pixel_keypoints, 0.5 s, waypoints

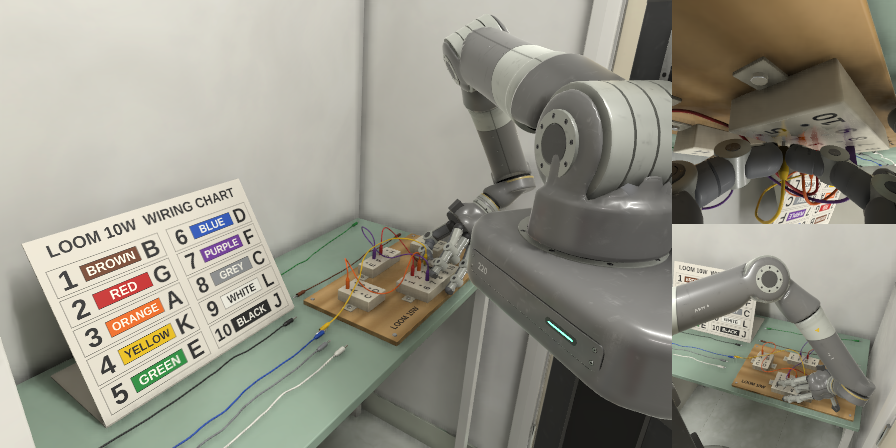R 217 90 1128, -72 69 6, 24 33 -92, 1, tips 0 -14 158, 30 95 176, 0 11 161, -30 95 176. Base. Camera 562, 1 -92 -38

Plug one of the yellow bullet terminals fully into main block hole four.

R624497494584545499590553489t500494500i500521488m500506499r500522487 B500500500
